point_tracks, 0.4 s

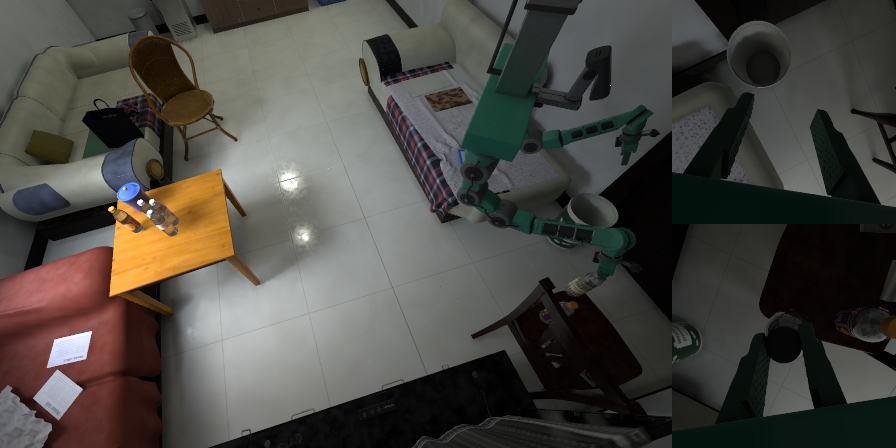R 1107 213 1211, 40 65 65, -58 72 -37, 29. L 1373 -310 1396, 45 58 68, -40 81 -43, 57. Base. Camera 1990, -9 -51 -86
0: (608.2, 257.8, 1.134)
1: (603.7, 269.7, 1.220)
2: (600.8, 279.1, 1.202)
10: (628.7, 138.5, 1.314)
11: (623.0, 163.9, 1.379)
12: (622.6, 152.3, 1.412)
base: (0.000, 0.000, 0.000)

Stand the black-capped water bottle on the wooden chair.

0: (618.4, 283.6, 1.098)
1: (612.2, 298.4, 1.177)
2: (610.3, 302.2, 1.170)
10: (628.8, 138.5, 1.314)
11: (623.2, 164.0, 1.378)
12: (622.7, 152.4, 1.412)
